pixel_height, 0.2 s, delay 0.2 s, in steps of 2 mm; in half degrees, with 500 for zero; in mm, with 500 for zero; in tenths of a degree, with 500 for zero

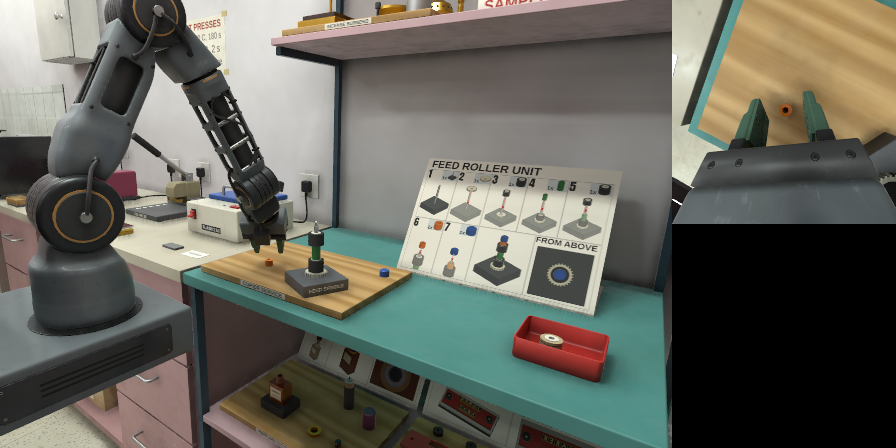R -150 277 951, 3 79 61, 100 -1 -4, 44. Base. Camera 1208, 0 23 97, 100 -2 0

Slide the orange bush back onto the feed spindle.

R268246462500500500486 B500500500
